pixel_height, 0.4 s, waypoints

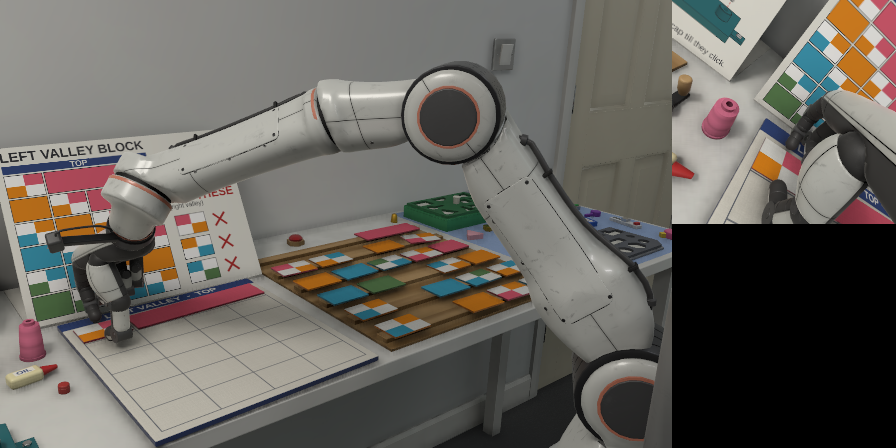R -349 469 931, -1 100 3, -63 -3 78, 30, tips 23 31 156, 23 102 157, 9 63 91, -14 60 82, -31 59 74. Base. Camera 479, 1 30 96, 100 -2 0

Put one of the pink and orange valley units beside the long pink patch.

R105328013500500500505t499495502i500499500m500499501r500500500l500500500 B500500500
